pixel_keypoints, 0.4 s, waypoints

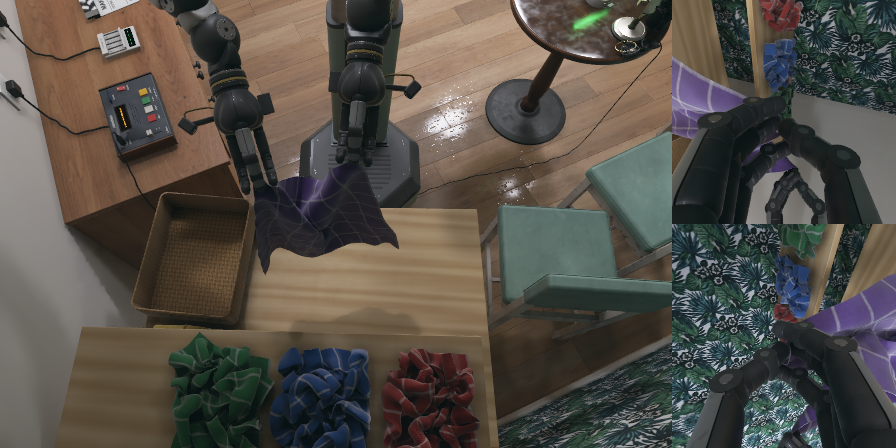R -126 -69 756, 28 96 8, -11 -5 99, 0, tips 0 -4 145, 23 -1 145, 0 12 149, -23 -5 144. L 30 -113 768, -10 99 9, -10 8 -99, 0, tips 0 3 144, 23 -7 145, 0 -10 149, -23 5 144. Base. Camera 2008, -3 -38 -93

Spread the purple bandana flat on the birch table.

R403335502424442502424442502t500512494i500501500m500487495r500500500 L538298499529407499530408499t500491495i500500500m500512495r500500500 B500500500
